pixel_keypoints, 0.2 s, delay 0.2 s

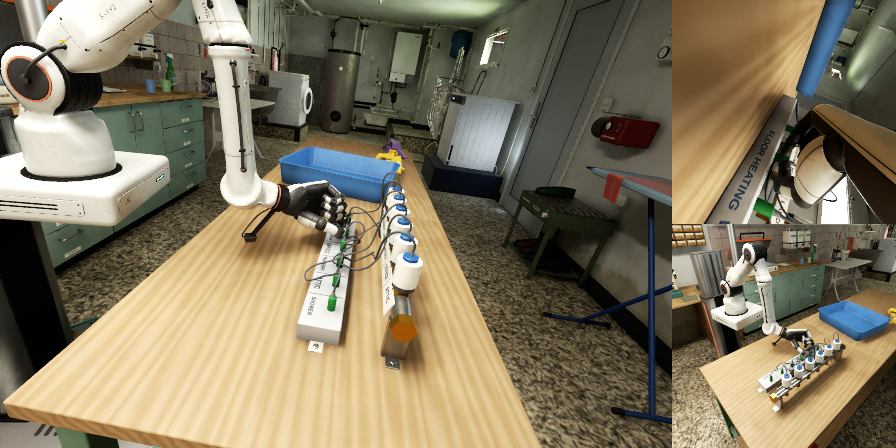R 34 20 850, 86 50 2, 20 -37 91, 0, tips 21 51 154, 26 79 157, 10 64 89, -14 61 79, -32 60 72. Base. Camera 421, 12 -90 -42

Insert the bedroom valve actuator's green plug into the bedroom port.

R473478502511514502512510502t507529484i506473482m500500500r500501499l501500500 B500500500
